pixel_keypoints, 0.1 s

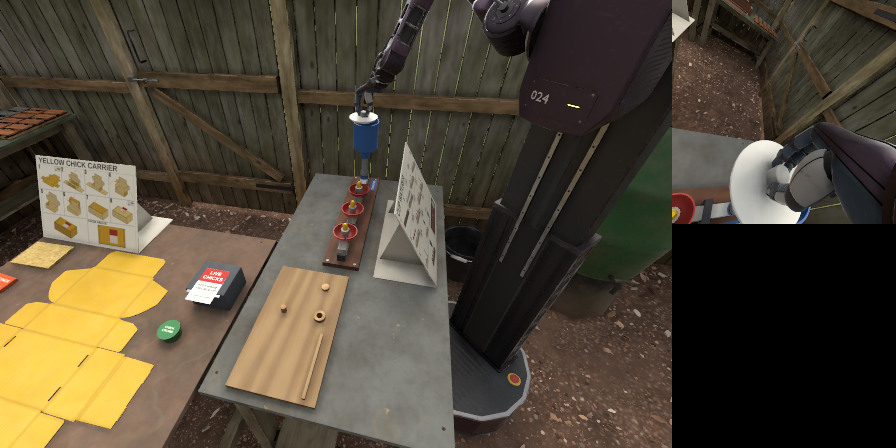R 96 -389 1070, 1 76 65, -66 -48 58, 14, tips 13 24 104, 20 51 106, 6 52 105, -9 35 47, -18 35 42. Base. Camera 758, -3 -76 -65

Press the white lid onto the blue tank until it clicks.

R532274536532329537528326530t502517494i498491497m499491497r500500500l500500500 B500500500
